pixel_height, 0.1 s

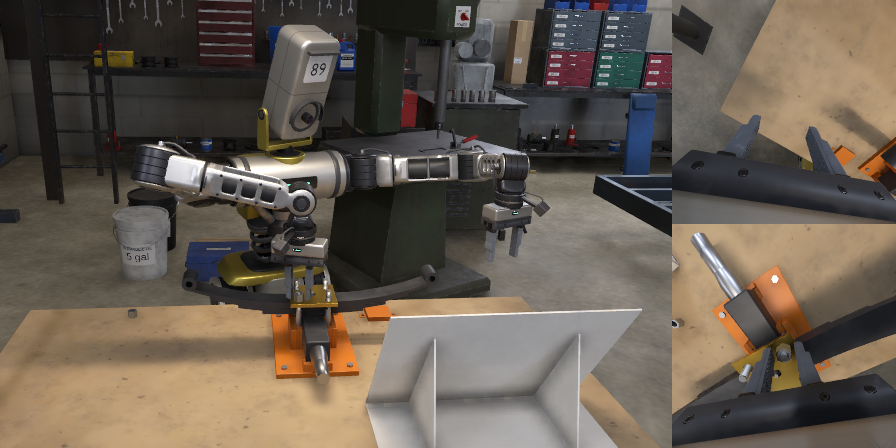R -59 583 1220, 0 100 0, -98 0 18, 29. L 407 539 1374, 0 100 0, -88 0 -48, 64. Base. Camera 720, 1 33 94, 100 -3 0

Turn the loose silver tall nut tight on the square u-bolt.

R298292137500440500500 L501252182 B500500500
